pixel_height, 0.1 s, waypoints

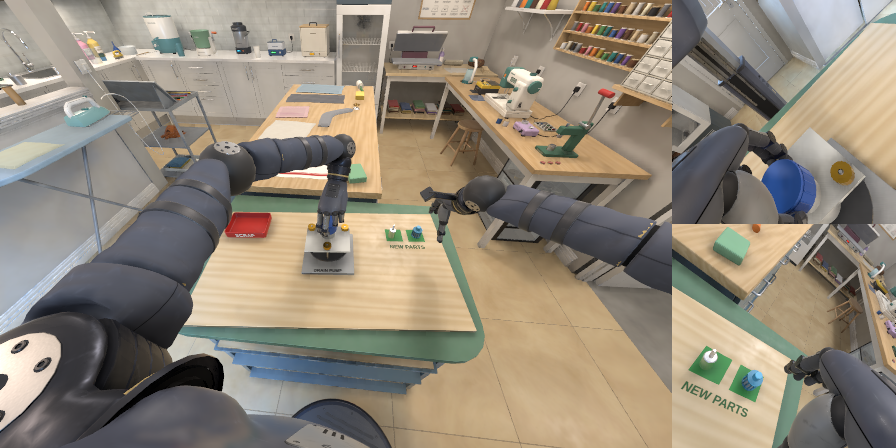R 300 479 467, 1 100 0, 14 0 99, 96, tips 15 -12 123, 21 106 124, 4 106 125, -13 107 122, -28 104 102. L -25 486 472, 0 100 0, 26 0 97, 47, tips 15 -16 124, 24 -78 125, 7 -78 125, -10 -40 65, -21 -39 58. Base. Head 22 46. Camera 646, 0 72 70, 100 0 0

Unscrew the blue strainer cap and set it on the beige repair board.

R436223168 L327223160500442499485t503466491i498519497m499519495r500500496l501500496 B500500500 E502499
